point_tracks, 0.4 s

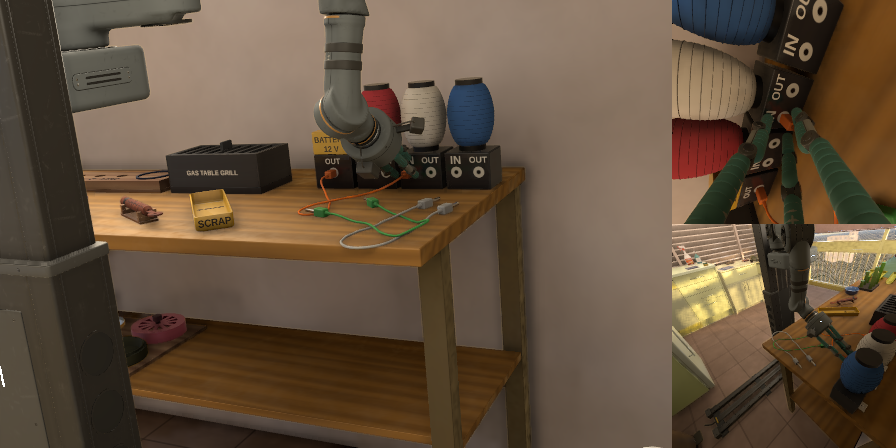R 137 -114 1609, 43 26 86, 70 51 -50, 33. Base. Camera 1127, -10 -96 -24
0: (380.3, 146.0, 1.505)
1: (393.6, 160.3, 1.622)
2: (413.0, 172.7, 1.595)
base: (0.000, 0.000, 0.000)

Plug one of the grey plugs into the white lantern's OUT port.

0: (371.4, 137.0, 1.448)
1: (388.8, 154.0, 1.563)
2: (407.8, 167.0, 1.534)
